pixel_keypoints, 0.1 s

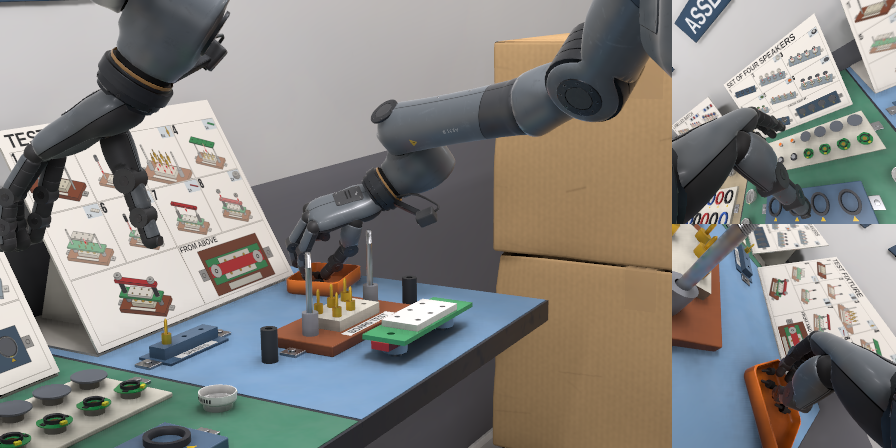R -28 64 1588, -28 83 48, -94 -14 -31, 14, tips 16 31 123, 25 61 124, 6 62 125, -13 41 60. L -221 8 984, 3 98 20, 98 2 -22, 96, tips 17 13 122, 29 -106 123, 6 -107 125, -18 -107 121. Camera 419, -3 -98 -20

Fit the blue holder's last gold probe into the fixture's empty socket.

R505457498494564499469558498t500497500i500504500m500502500r500499505 L243312500314514500194510500
